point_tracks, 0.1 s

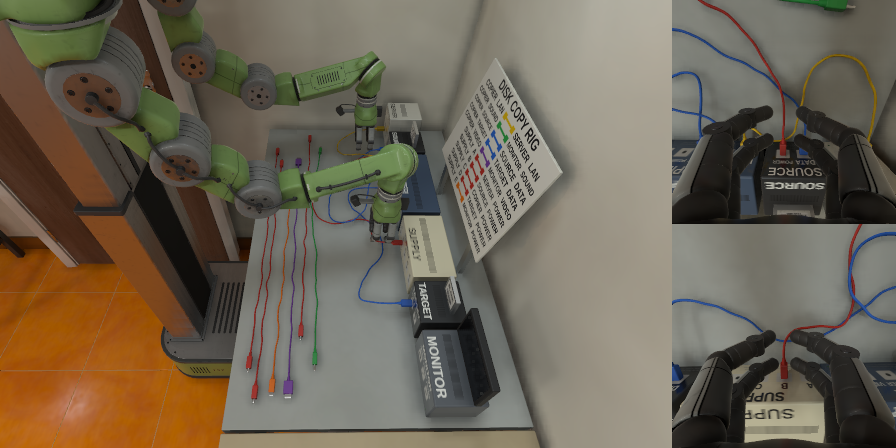R 118 25 1011, -6 63 77, -1 -77 64, 15, tips 19 -16 147, 18 15 146, -18 15 146, -18 -14 146. L 90 -267 1228, -1 63 78, -1 -78 63, 24, tips 19 20 147, 18 -20 146, -18 -20 146, -18 20 146. Base. Camera 1677, 2 -63 -77
0: (386.0, 202.0, 0.919)
1: (379.1, 237.2, 1.000)
2: (378.0, 227.1, 1.022)
3: (0.019, -0.016, 0.147)
4: (0.018, 0.015, 0.146)
5: (-0.018, 0.015, 0.146)
6: (-0.018, -0.014, 0.146)
10: (364.8, 110.0, 1.135)
11: (362.0, 137.4, 1.242)
12: (362.7, 146.0, 1.214)
13: (0.019, 0.020, 0.147)
14: (0.018, -0.020, 0.146)
15: (-0.018, -0.020, 0.146)
16: (-0.018, 0.020, 0.146)
base: (0.000, 0.000, 0.000)

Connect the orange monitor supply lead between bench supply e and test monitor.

0: (376.6, 199.1, 0.911)
1: (370.1, 236.3, 0.989)
2: (368.9, 223.3, 1.018)
3: (0.019, -0.021, 0.147)
4: (0.018, 0.020, 0.147)
5: (-0.018, 0.020, 0.147)
6: (-0.018, -0.020, 0.147)
10: (364.9, 110.2, 1.136)
11: (361.8, 137.5, 1.244)
12: (362.6, 146.3, 1.215)
13: (0.019, 0.021, 0.147)
14: (0.018, -0.021, 0.146)
16: (-0.018, 0.021, 0.146)
